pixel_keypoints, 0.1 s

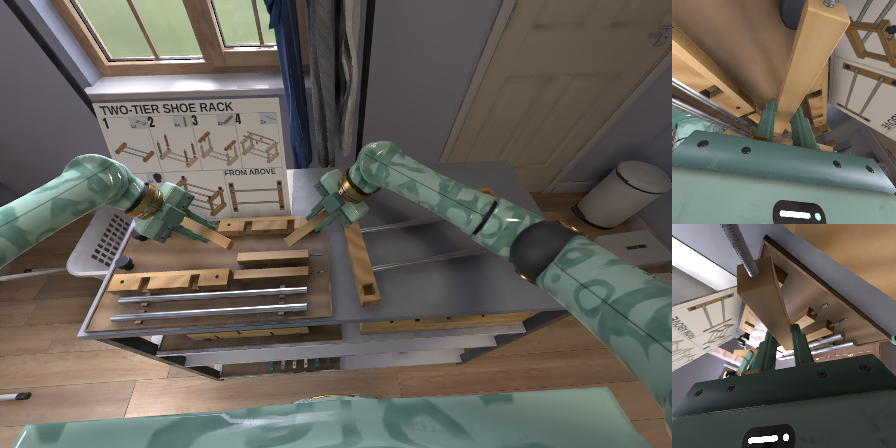R -46 -6 619, -61 50 62, 61 79 -4, 21. L -296 19 612, 49 45 75, 44 -87 23, 21. Base. Camera 595, 0 -59 -81

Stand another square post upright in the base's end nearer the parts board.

R544441483505485479512492492 L322473469378508465372517483 B500500500
